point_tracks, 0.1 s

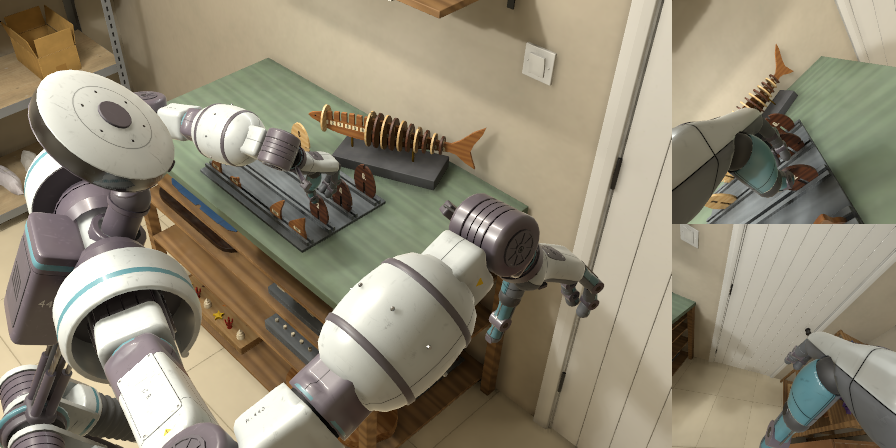R 293 134 1123, 3 76 65, 91 -29 29, 119, tips 21 -14 152, 30 130 154, 6 130 155. L -40 -77 1999, -4 62 78, -76 49 -43, 18, tips 21 -40 154, 30 -78 155, 5 -78 155. Base. Camera 1360, -3 -76 -65
0: (548.5, 255.0, 1.045)
1: (495.4, 330.6, 1.103)
2: (574.9, 299.8, 1.144)
3: (0.021, -0.014, 0.152)
4: (0.030, 0.130, 0.154)
5: (0.006, 0.130, 0.155)
10: (320.9, 161.5, 1.905)
11: (313.9, 196.7, 1.991)
12: (325.1, 189.8, 2.007)
13: (0.021, -0.040, 0.154)
14: (0.030, -0.078, 0.155)
15: (0.005, -0.078, 0.155)
base: (0.000, 0.000, 0.000)

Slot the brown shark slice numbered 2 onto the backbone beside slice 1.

0: (548.6, 255.1, 1.045)
1: (495.5, 330.7, 1.103)
2: (575.0, 299.9, 1.144)
10: (321.1, 164.5, 1.913)
11: (315.5, 198.6, 2.000)
12: (323.9, 193.4, 2.012)
13: (0.021, -0.045, 0.154)
14: (0.030, -0.073, 0.155)
15: (0.005, -0.072, 0.155)
